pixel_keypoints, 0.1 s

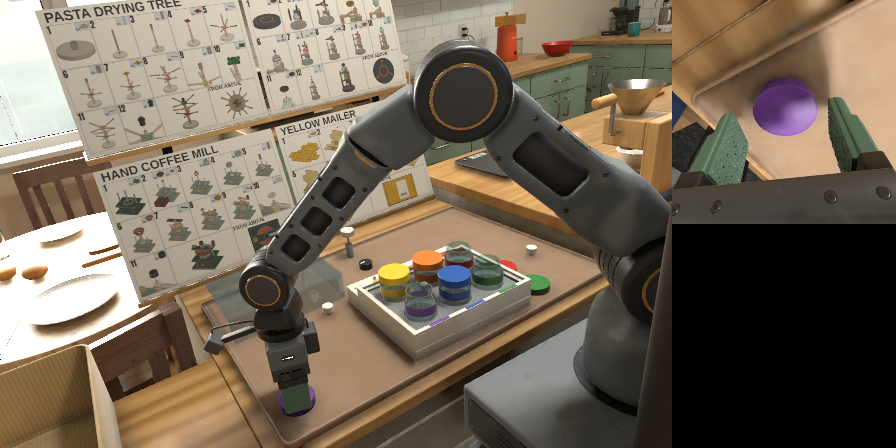R -64 242 728, 13 91 40, -22 -37 90, 70. Base. Camera 552, -13 -90 -41

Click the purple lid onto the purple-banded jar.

R445655511 B500500500
